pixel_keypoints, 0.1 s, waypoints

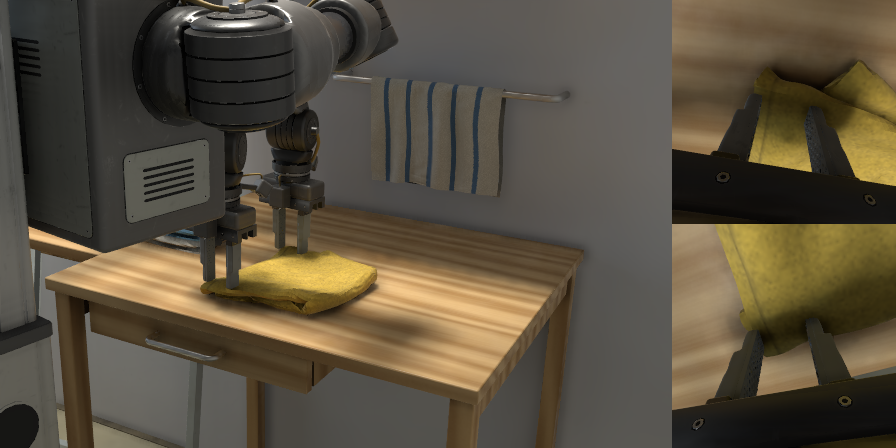R -184 83 1332, -3 95 31, 83 19 -52, 38. L -80 35 1491, -3 95 30, 83 19 -53, 39. Base. Camera 524, 3 -95 -31

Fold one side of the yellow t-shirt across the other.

R383482502370583502398596502 L454442506468543506442533506 B500500500
